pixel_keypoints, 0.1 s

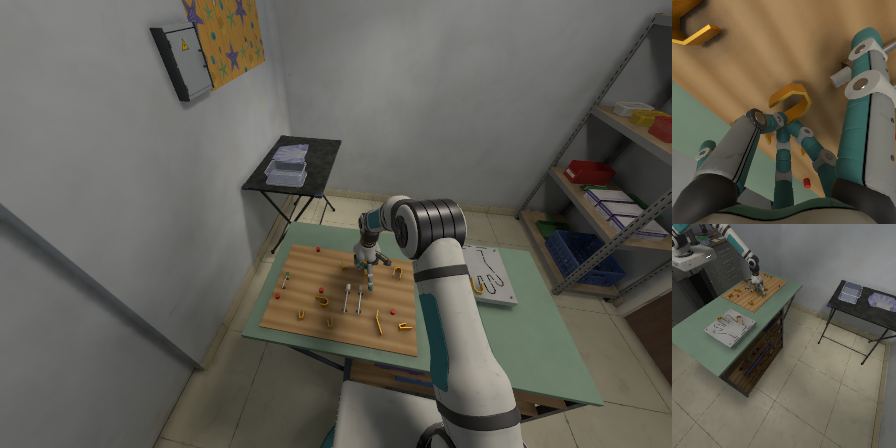R 118 174 1012, 0 71 70, -98 -13 13, 1, tips 0 -7 145, 101 -32 139, 5 7 147, -6 7 147, -101 -32 139. Base. Head 11 44. Camera 1713, 0 -72 -70

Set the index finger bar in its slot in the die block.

R535526477536557478528555479t500519486i494502504m488483486r512484487l506502504 B500500500
